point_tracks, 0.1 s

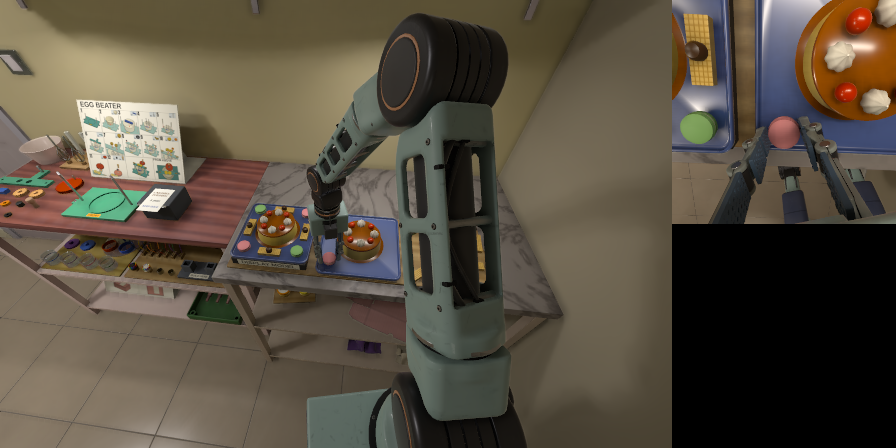R -20 91 791, 1 69 72, 98 -14 13, 40. Base. Camera 695, 0 -69 -72
0: (327.1, 225.9, 0.705)
1: (318.1, 255.4, 0.787)
2: (338.1, 252.1, 0.795)
base: (0.000, 0.000, 0.000)

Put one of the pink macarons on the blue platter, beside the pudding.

0: (327.5, 228.0, 0.710)
1: (318.6, 257.0, 0.793)
2: (338.4, 253.8, 0.801)
